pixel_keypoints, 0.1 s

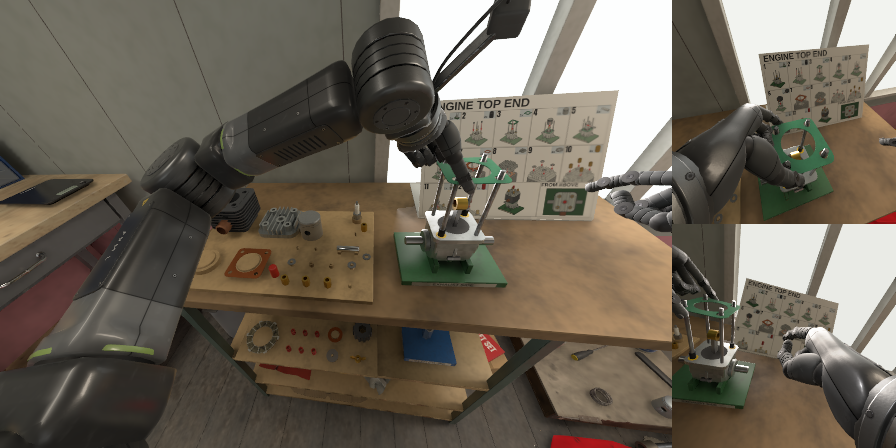R 375 5 304, -25 35 90, 27 -87 41, 0, tips 33 78 94, 29 110 121, 5 40 64, -10 38 59, -22 37 55. L 199 -91 371, 66 61 45, -9 65 -75, 61, tips 15 4 124, 15 -99 125, 6 -45 66, -10 -42 59, -22 -40 53. Base. Head 25 30. Camera 408, -8 -77 -64

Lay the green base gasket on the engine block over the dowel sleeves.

R905435499774514500771494500t500501500i500500500m500500500r500499500l500500500 L584333510625437525612408494t500494501i500506501m500501500r500500500l500500500 B500500500
